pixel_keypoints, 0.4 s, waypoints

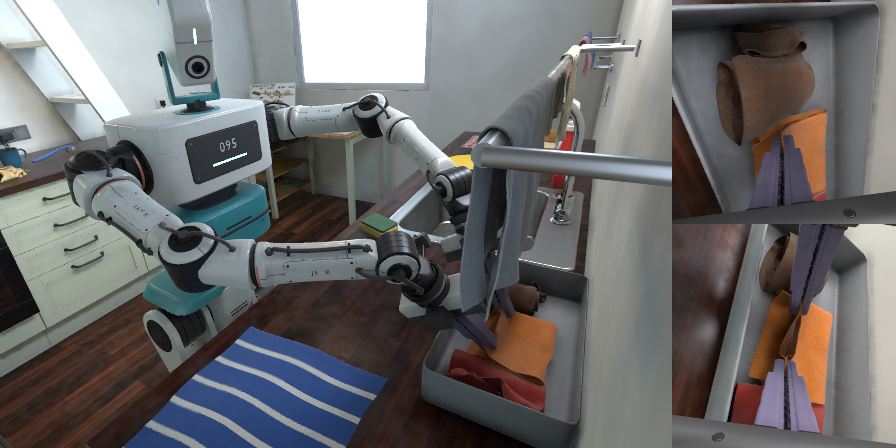R 261 202 677, 67 59 44, 69 -31 -65, 3. L 323 165 746, 35 93 -6, 70 -30 -64, 3. Base. Camera 1444, -6 -90 -44

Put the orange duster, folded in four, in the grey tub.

R611621503637675511658672497 L644540501676624498656629511 B500500500
